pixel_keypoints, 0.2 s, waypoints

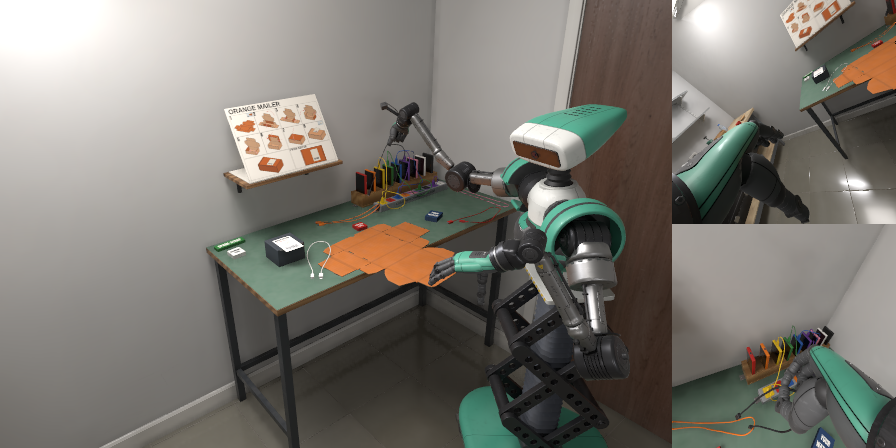R 226 -338 2075, -36 81 46, 20 -42 89, 0, tips 18 41 106, 19 54 108, 7 45 63, -10 43 56, -21 42 51. L 294 155 1151, -19 82 54, 83 43 -36, 96, tips 15 12 123, 21 -106 124, 4 -106 125, -13 -107 122, -28 -104 102. Base. Camera 1763, -4 -91 -42

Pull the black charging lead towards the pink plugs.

R570351511558388511559386511t501509495i502492495m500500500r500500500l500500500 L638536500 B500500500
